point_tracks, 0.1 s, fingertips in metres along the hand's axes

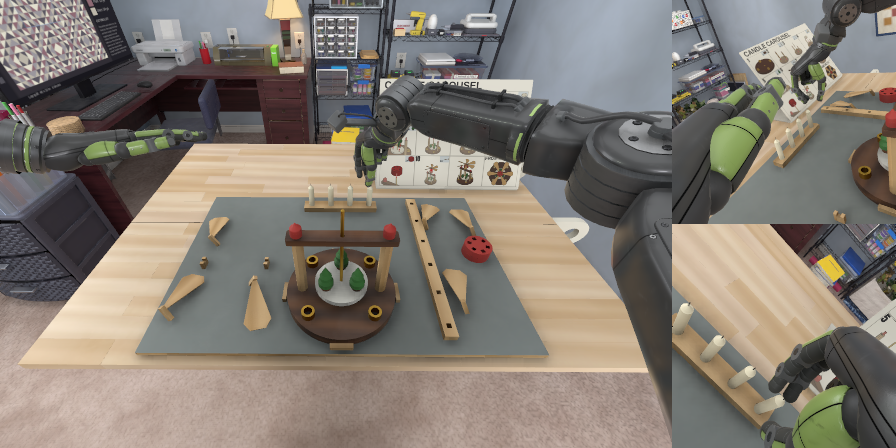R 69 -109 661, 1 75 66, -21 -64 74, 23, tips 15 28 124, 24 66 125, 6 66 125, -10 41 66, -21 39 60. L -267 -52 447, 56 63 54, -59 76 -27, 29, tips 56 -104 74, 27 -143 97, 4 -153 102, -18 -145 97, -40 -123 85. Base. Head 0 42. Camera 500, 0 -74 -67
0: (368.5, 124.4, 0.582)
1: (367.7, 180.6, 0.645)
2: (362.2, 170.8, 0.677)
3 thumb: (0.015, 0.028, 0.124)
4 index: (0.024, 0.066, 0.125)
5 middle: (0.006, 0.066, 0.125)
6 ring: (-0.010, 0.041, 0.066)
7 little: (-0.021, 0.039, 0.060)
10: (83.3, 126.5, 0.382)
11: (150.6, 201.1, 0.440)
12: (174.7, 178.0, 0.454)
13 thumb: (0.056, -0.104, 0.074)
14 index: (0.027, -0.143, 0.097)
15 middle: (0.004, -0.153, 0.102)
16 ring: (-0.018, -0.145, 0.097)
17 little: (-0.040, -0.123, 0.085)
base: (0.000, 0.000, 0.000)
head: (0.002, 0.730)

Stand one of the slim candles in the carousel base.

0: (356.1, 127.7, 0.615)
1: (356.9, 180.7, 0.679)
2: (351.6, 171.2, 0.711)
4 index: (0.024, 0.065, 0.125)
10: (82.8, 126.7, 0.383)
11: (150.1, 201.3, 0.440)
12: (174.4, 178.0, 0.454)
14 index: (0.026, -0.144, 0.097)
16 ring: (-0.017, -0.145, 0.097)
